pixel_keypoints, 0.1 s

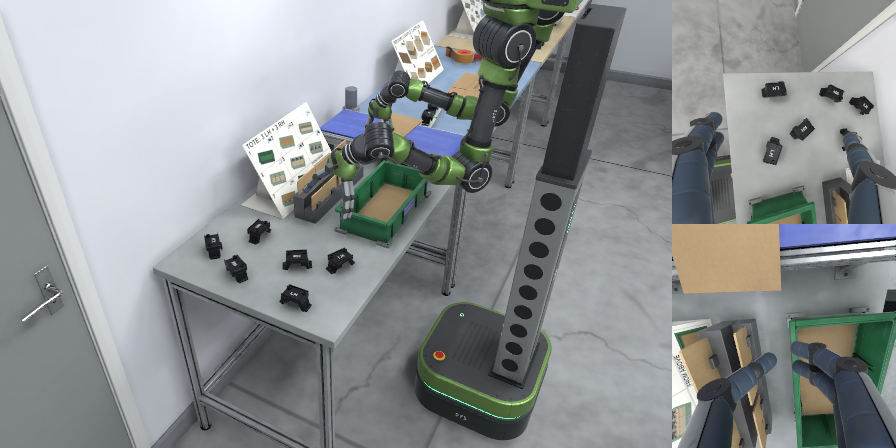R 163 -325 2135, 2 82 57, 88 26 -40, 15, tips 0 -17 146, 12 15 146, -12 15 146. L -26 -62 1566, -38 84 38, -75 -52 41, 126, tips 0 75 145, 12 -74 147, -12 -74 147. Base. Camera 2032, -1 -81 -58

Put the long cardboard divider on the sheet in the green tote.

R542328499538371498544372500t500500500i500500500m500500500 L504411499469449500507488500 B522535501
